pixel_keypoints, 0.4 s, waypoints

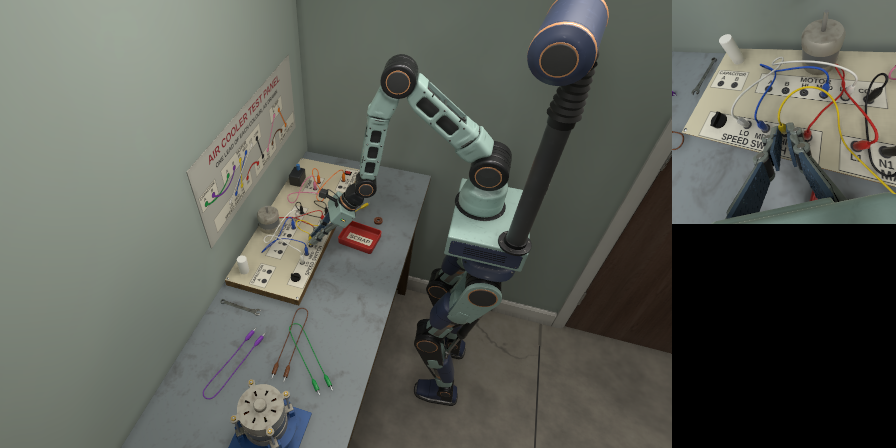R -72 46 1591, -59 61 54, -11 -72 69, 11. Base. Camera 1245, -2 -69 -72

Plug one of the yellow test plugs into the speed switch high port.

R498487503478523505478517501 B500500500
